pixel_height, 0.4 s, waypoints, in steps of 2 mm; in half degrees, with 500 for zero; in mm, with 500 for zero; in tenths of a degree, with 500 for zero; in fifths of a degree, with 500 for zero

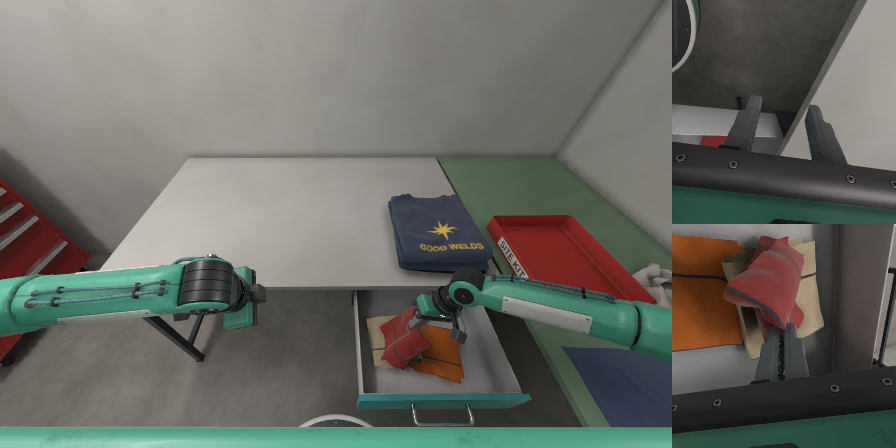R 223 697 292, -38 92 -3, -92 -38 -7, 3. L -178 541 274, 12 94 32, -18 -30 94, 44. Base. Head 0 45. Camera 1469, 0 71 71, 100 0 0

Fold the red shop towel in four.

R405315422502502474497 L251292461514484482500 B500500500 E500500
